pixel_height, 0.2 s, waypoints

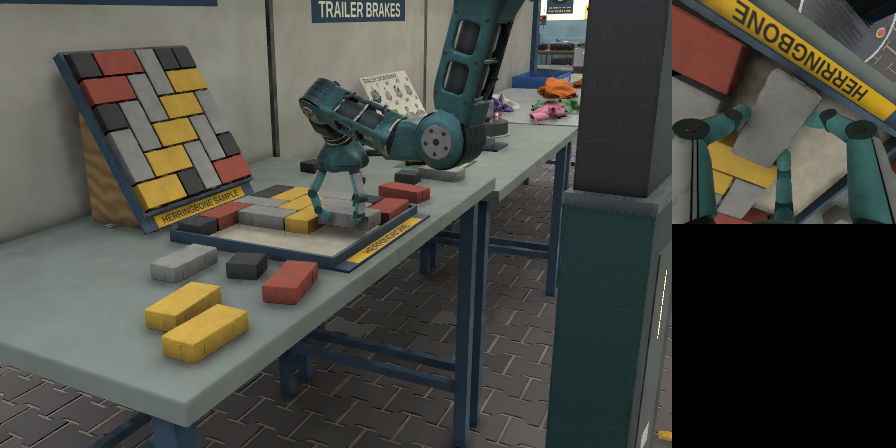R 9 363 1253, 1 100 2, -48 2 -88, 65, tips 0 -51 152, 31 18 151, -30 18 150. Base. Camera 414, -1 29 96, 100 2 0

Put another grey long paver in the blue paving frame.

R344217041500500500485t500533491i490478493m509478494
